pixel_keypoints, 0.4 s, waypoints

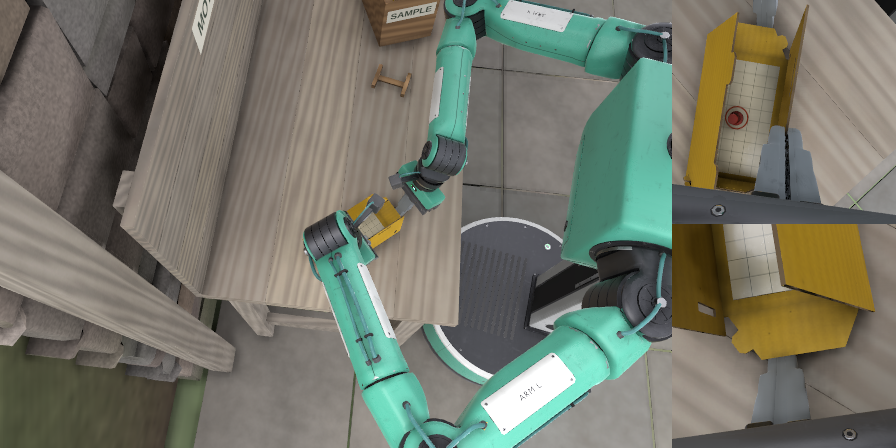R 153 -32 1221, -33 51 79, -55 -79 28, 0. L 57 38 1071, 32 6 94, 55 80 -24, 1. Base. Camera 1154, 2 -35 -94

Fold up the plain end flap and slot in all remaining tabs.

R586431490565481491560471491 L509523501528530501525522500 B500500500
